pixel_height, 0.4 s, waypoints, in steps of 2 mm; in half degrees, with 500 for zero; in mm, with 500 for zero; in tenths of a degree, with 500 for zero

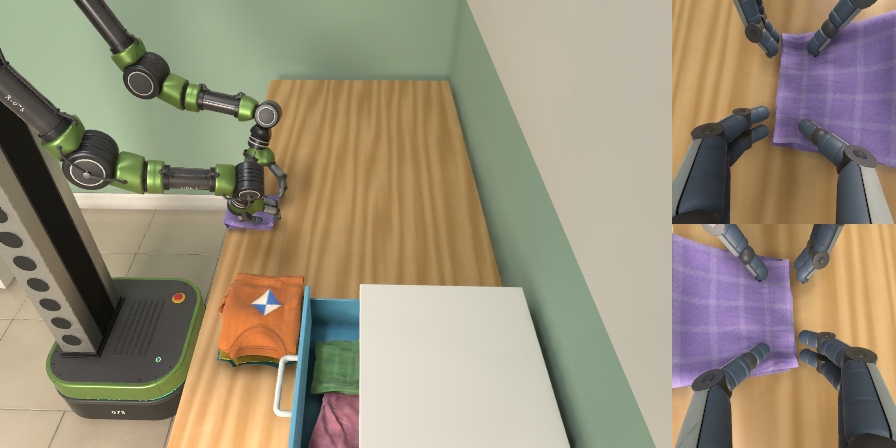R -209 958 1080, 33 82 47, 93 -36 -3, 32, tips 0 -25 145, 12 24 146, -12 24 146. L -201 959 1179, 30 82 -49, -93 36 3, 32, tips 0 24 145, 12 -24 147, -12 -24 147. Base. Camera 1765, -1 67 74, 100 1 0

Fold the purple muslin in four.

R260216404500500500501t500499500i500500500m500501500 L266194403500500500501t500501500i500500500m500500500 B500500500
